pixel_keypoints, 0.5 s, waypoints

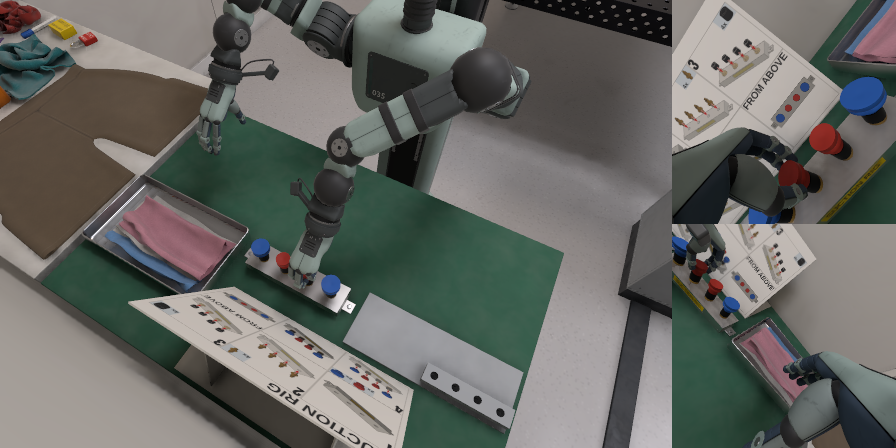R -231 -191 854, 2 52 85, -50 74 -44, 81, tips 12 -11 103, 18 88 105, 4 90 105, -11 90 102. L -60 96 795, 1 54 84, 49 -74 47, 21, tips 12 -21 104, 22 -54 105, 4 -55 105, -9 -36 47. Base. Camera 802, -1 -52 -85

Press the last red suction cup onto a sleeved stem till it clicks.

R376301500407346500378390500t500500500i500501499m500500500r500500500 L465531513474566508467581517t505470488i496515495m500513495r500501500 B500500500
